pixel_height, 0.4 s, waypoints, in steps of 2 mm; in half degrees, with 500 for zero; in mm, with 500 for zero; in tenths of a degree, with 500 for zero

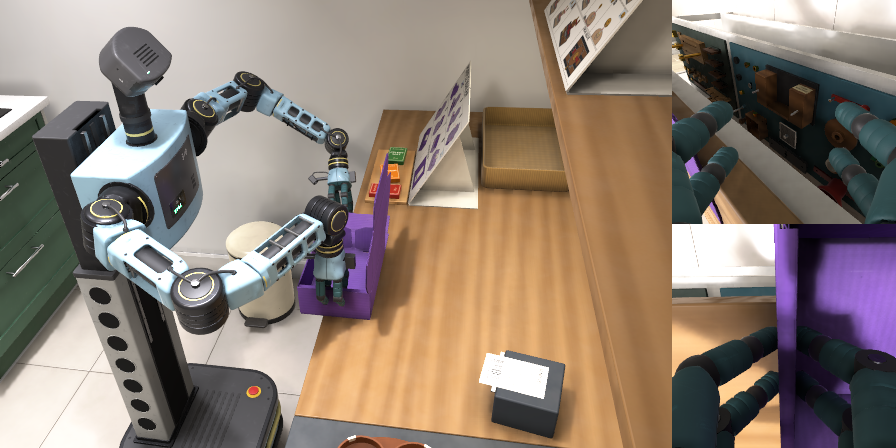R -58 922 1027, 1 100 0, 20 0 98, 3, tips 18 -8 130, 19 11 130, -19 11 131, -19 -8 131. L -43 1020 1497, 3 69 -72, 14 71 69, 67, tips 19 42 131, 19 -42 131, -19 -42 131, -19 42 131. Base. Camera 1838, -3 58 82, 100 6 0

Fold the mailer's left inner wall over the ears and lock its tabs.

R333298456500500501497t500520489i500467479m500465477r500532477 L339225400499500499501t500500500i500500500m500500500r500500500 B500500500
